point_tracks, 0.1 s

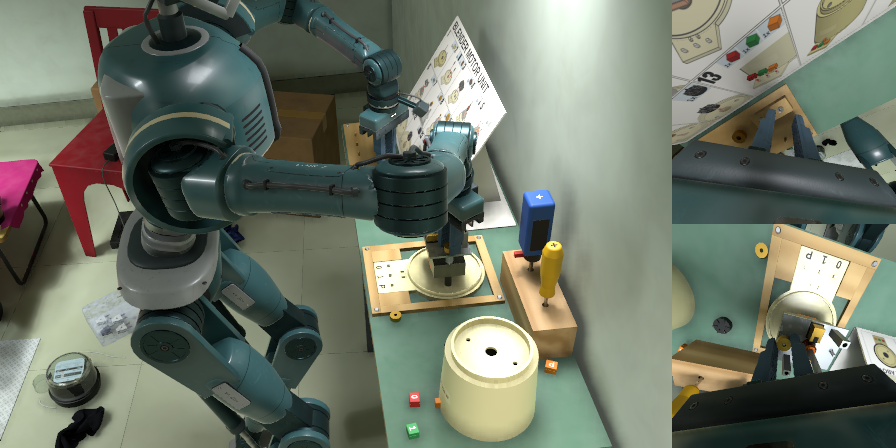R 196 34 1247, 7 77 63, -53 -51 68, 19. L 108 -152 1573, 7 77 64, -66 51 -55, 25. Base. Camera 1734, -7 -77 -63
0: (450.5, 186.6, 1.172)
1: (455.9, 248.5, 1.234)
2: (441.5, 236.6, 1.261)
10: (382.9, 105.2, 1.497)
11: (378.1, 158.1, 1.561)
12: (390.8, 148.6, 1.585)
base: (0.000, 0.000, 0.000)

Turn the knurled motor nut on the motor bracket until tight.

0: (450.7, 186.6, 1.172)
1: (450.6, 248.0, 1.236)
2: (447.1, 237.1, 1.258)
10: (383.0, 105.0, 1.497)
11: (378.2, 157.9, 1.561)
12: (390.9, 148.4, 1.585)
